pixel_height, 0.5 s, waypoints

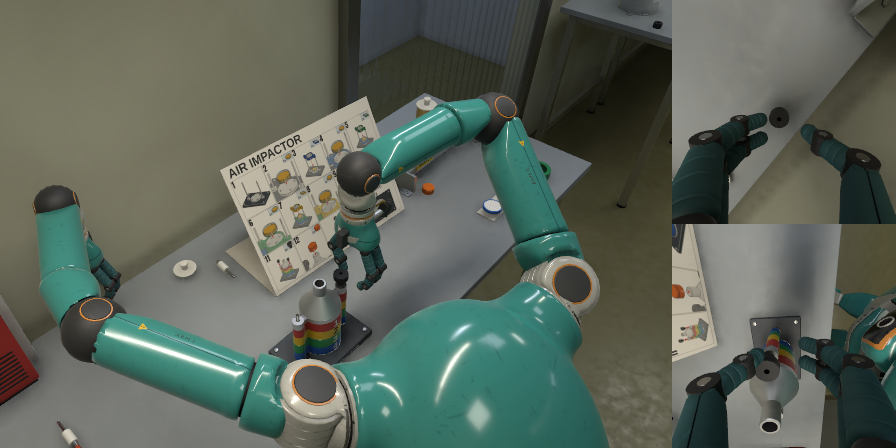R 36 789 719, 0 100 0, 74 0 -68, 37, tips 0 -30 146, 12 24 147, -12 24 147. L -494 889 760, 0 100 1, -98 0 19, 36, tips 0 27 145, 12 -26 146, -12 -26 146. Base. Camera 957, 0 68 73, 100 0 0

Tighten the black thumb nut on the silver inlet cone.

R352286168500499500491t500508499i500500500m500500500 L094290068499501500499t500500500i500500500m500500500 B500500500
